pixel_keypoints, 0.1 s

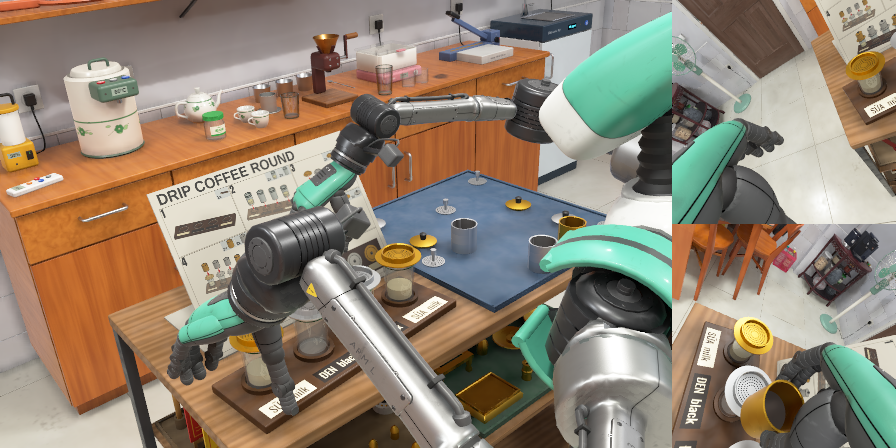R -20 40 1067, 7 89 44, -94 21 -27, 46, tips 15 16 124, 24 77 125, 6 77 125, -10 43 56, -22 42 51. L -93 163 697, 7 90 44, 79 21 -57, 96, tips 15 12 123, 21 -106 124, 4 -106 125, -13 -107 122, -28 -104 102. Base. Camera 685, -7 -90 -43

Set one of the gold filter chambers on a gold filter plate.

R451448466474550466443562469t501515498i499492499m500493498r500500500l501499501 L394585500452765500371706500 B500500500
